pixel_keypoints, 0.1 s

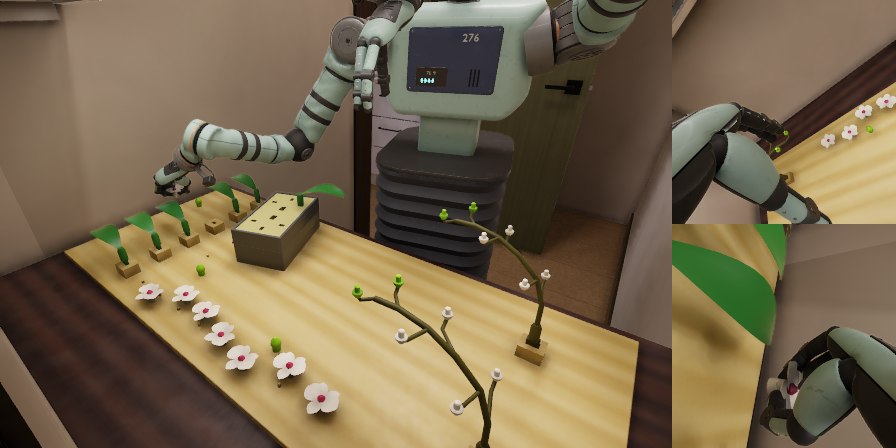R -410 -75 943, -15 50 85, -96 13 -25, 4, tips 15 26 90, 16 47 92, 5 37 54. L 52 -175 505, 3 87 49, 41 -46 79, 81, tips 13 10 103, 18 -89 104, 3 -89 105. Base. Camera 474, -3 -87 -49

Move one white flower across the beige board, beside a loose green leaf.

R333428530349466529343467532t500503498i500496498m500500500 L539154499 B500500500
